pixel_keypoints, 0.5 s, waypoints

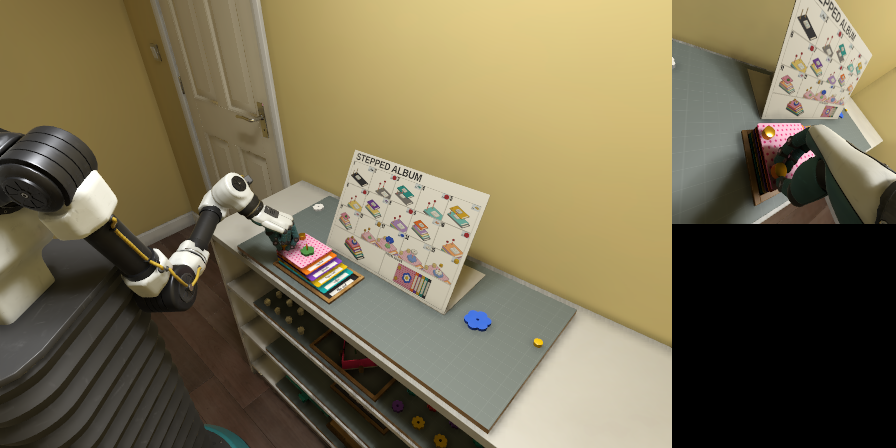R -147 59 1151, 9 83 55, 100 -7 -5, 9, tips 9 34 123, 25 59 125, 5 57 124, -10 43 56, -22 42 51. Base. Camera 1558, -8 -83 -56

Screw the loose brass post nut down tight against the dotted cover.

R441476500444530500451530500t519526489i496485494m500490495r500500500l500500500 B500500500
